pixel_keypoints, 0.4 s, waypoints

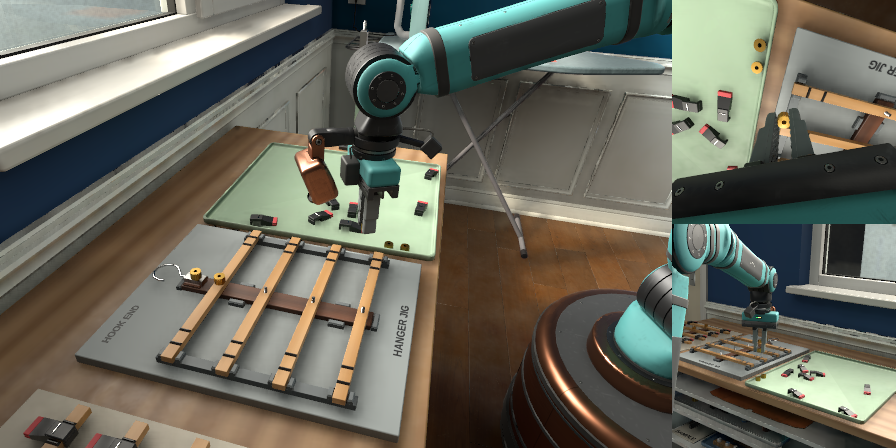R 50 -3 708, -4 84 55, 25 54 -80, 14. Base. Camera 467, 4 -84 -55

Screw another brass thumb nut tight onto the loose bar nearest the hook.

R459430382456535384464545403 B500500500
